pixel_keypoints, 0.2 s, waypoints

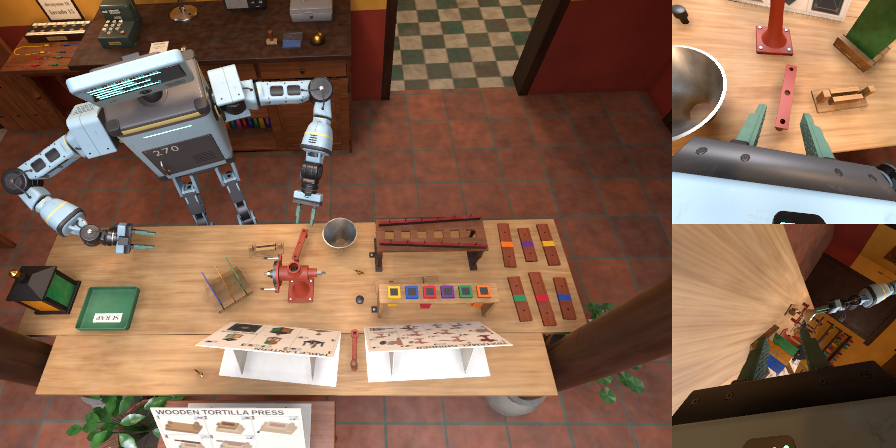R -732 65 1561, 92 10 37, 18 -96 -20, 44. L -127 -9 1596, -15 97 20, -96 -19 18, 48. Base. Camera 1454, -5 -51 -86

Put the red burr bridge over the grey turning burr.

R282519500 L472454501460495501476498501 B500500500
